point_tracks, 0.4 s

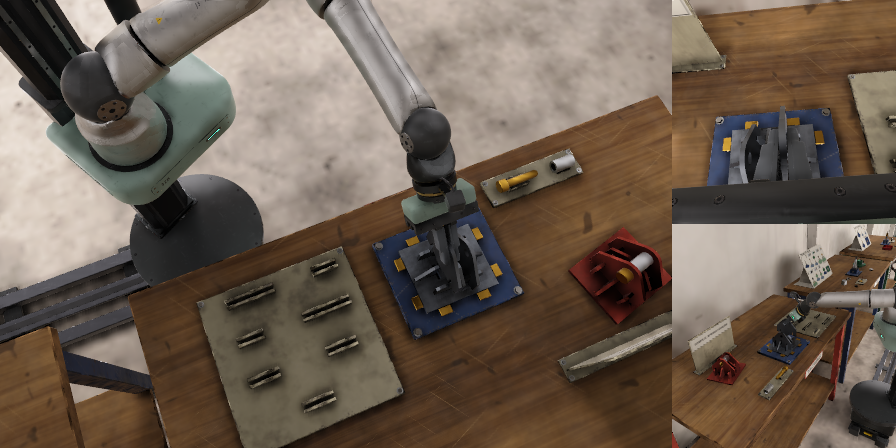R 193 53 947, 26 85 46, -92 36 -13, 6. Camera 1045, 0 -34 -94
0: (436.1, 192.3, 0.891)
1: (455.5, 251.3, 0.948)
2: (441.7, 256.8, 0.945)

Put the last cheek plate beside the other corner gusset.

0: (435.5, 193.4, 0.896)
1: (453.3, 252.6, 0.953)
2: (442.8, 256.9, 0.950)
